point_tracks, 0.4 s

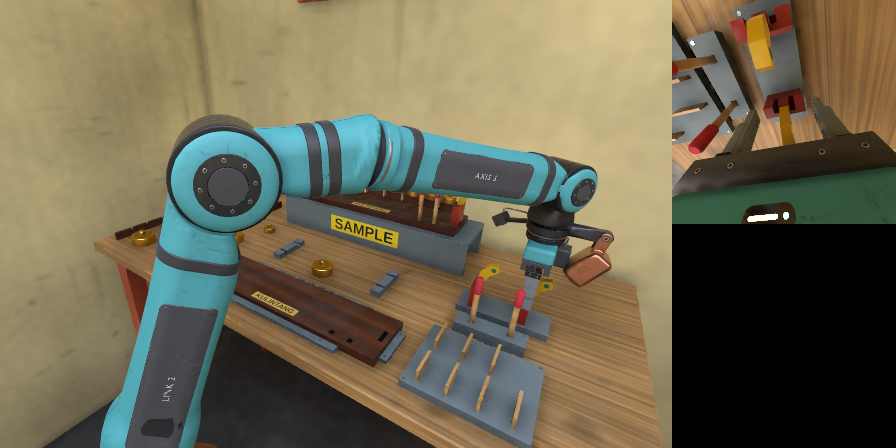R 381 136 701, -1 91 41, 57 -33 75, 72. Base. Camera 479, 1 -91 -41
0: (543.6, 237.5, 0.651)
1: (524.2, 303.6, 0.666)
2: (531.7, 281.4, 0.735)
base: (0.000, 0.000, 0.000)

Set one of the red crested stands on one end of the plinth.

0: (541.2, 246.6, 0.658)
1: (522.0, 311.7, 0.673)
2: (529.6, 289.0, 0.742)
